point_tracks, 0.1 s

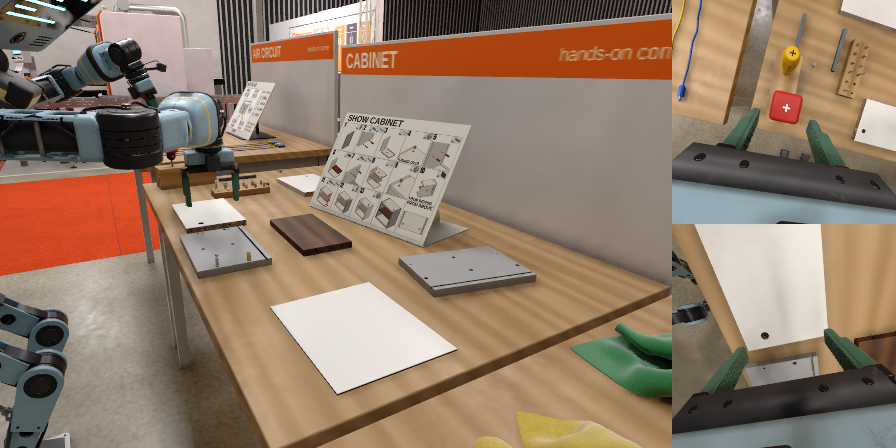R -310 -64 1088, -1 94 33, 88 -15 45, 106. L -579 -350 1414, 30 82 48, 52 29 -80, 66. Base. Camera 1139, 1 -94 -33
0: (207.6, 150.0, 1.049)
1: (185.9, 200.8, 1.060)
2: (236.5, 194.5, 1.117)
10: (139.1, 79.9, 1.356)
11: (160.7, 117.1, 1.379)
12: (155.6, 114.8, 1.448)
base: (0.000, 0.000, 0.000)

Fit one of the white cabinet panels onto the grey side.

0: (208.3, 156.9, 1.055)
1: (186.7, 207.4, 1.066)
2: (237.0, 200.8, 1.123)
10: (139.1, 79.9, 1.356)
11: (160.7, 117.1, 1.379)
12: (155.6, 114.8, 1.449)
